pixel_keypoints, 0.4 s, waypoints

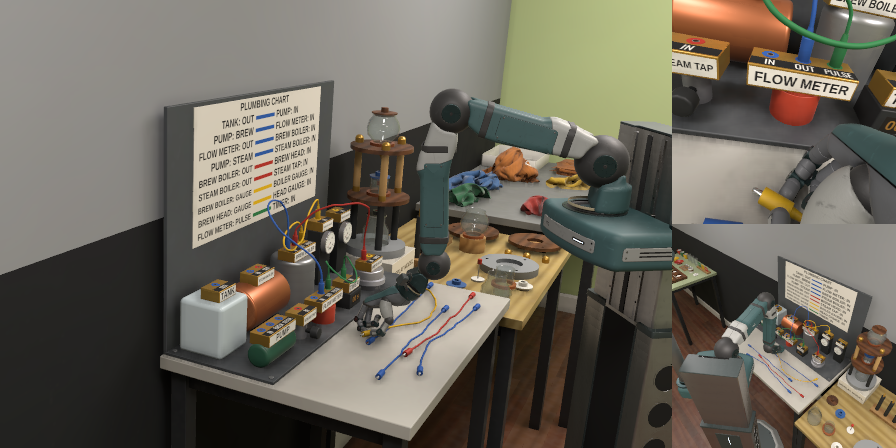R 76 269 1919, -31 94 -14, -70 -12 70, 2, tips 18 34 106, 19 58 107, 7 44 67. Base. Camera 777, 6 -96 -27

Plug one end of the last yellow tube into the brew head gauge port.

R547582486534655487529653484t501507497i501492496m500501497 B500500500
